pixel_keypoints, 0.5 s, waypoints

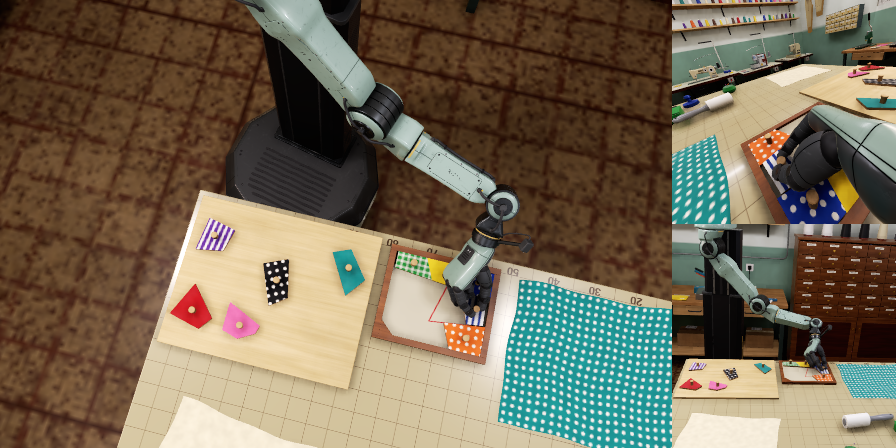R 325 196 1377, 29 80 52, -91 41 -12, 0, tips 19 41 149, 22 68 151, 8 52 84, -13 49 74. Camera 1411, 1 -27 -96

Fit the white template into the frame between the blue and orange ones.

R631567502643623502637626503t501504500i501496499m500500500r500500500
